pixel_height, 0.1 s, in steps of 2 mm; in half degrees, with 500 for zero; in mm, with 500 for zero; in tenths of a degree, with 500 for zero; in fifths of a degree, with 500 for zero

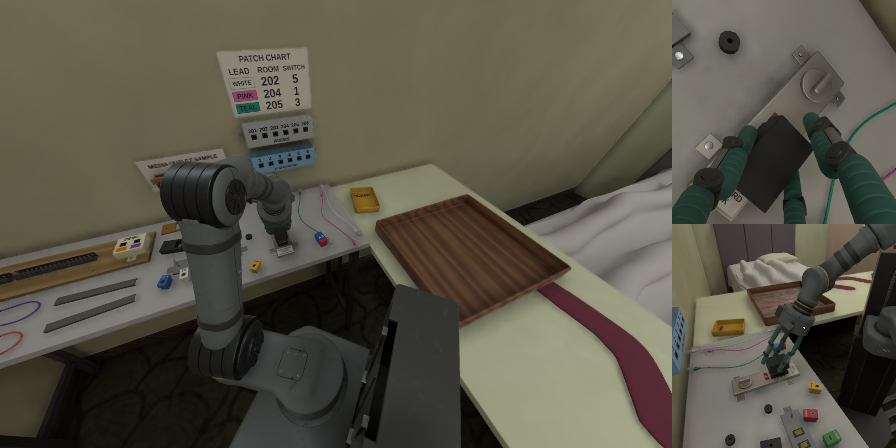R -217 582 601, -19 86 47, -33 -50 80, 53. Base. Head -69 44. Camera 1561, 0 69 72, 100 0 0

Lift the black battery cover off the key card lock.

R274223497500500500461 B500500500
